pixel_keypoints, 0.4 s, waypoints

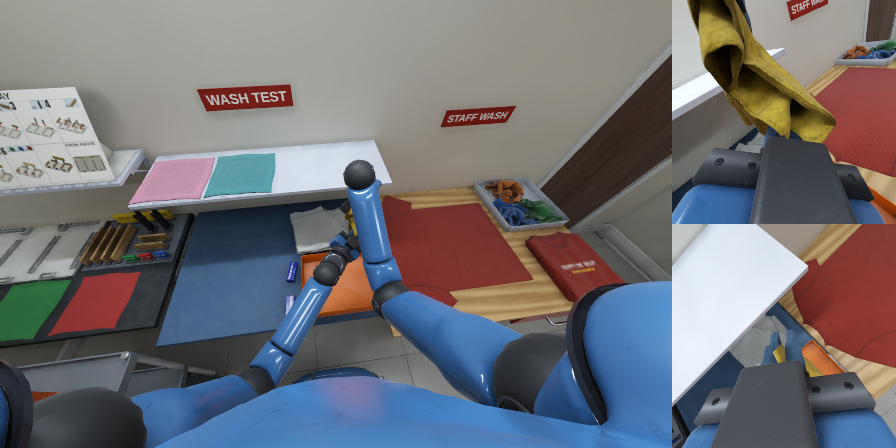R 102 -120 762, 20 -1 98, 89 41 -18, 10. L 80 18 800, 49 -60 64, 72 69 9, 7. Base. Head -6 52. Camera 1761, 0 -62 -79

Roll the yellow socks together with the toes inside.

R526434485526440486532443489 L505539501523508497520503502 B500500500 E500500
